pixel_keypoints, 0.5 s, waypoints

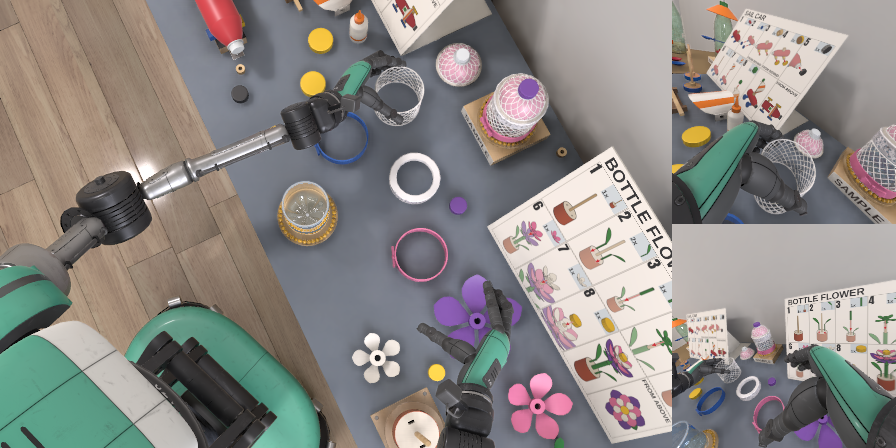R 185 131 1147, -37 -57 73, 86 -51 4, 96, tips 15 -12 123, 21 106 124, 4 106 125, -13 107 122, -28 104 102. L 111 -241 1367, 81 13 58, -3 98 -18, 88, tips 15 5 125, 21 -98 125, 4 -98 125, -12 -96 121, -27 -95 107. Base. Camera 1370, 0 -19 -98

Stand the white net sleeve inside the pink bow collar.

R661709500t500500500 L511294458564359460567284459t500491502i500507501m500503500r500501500l500500500
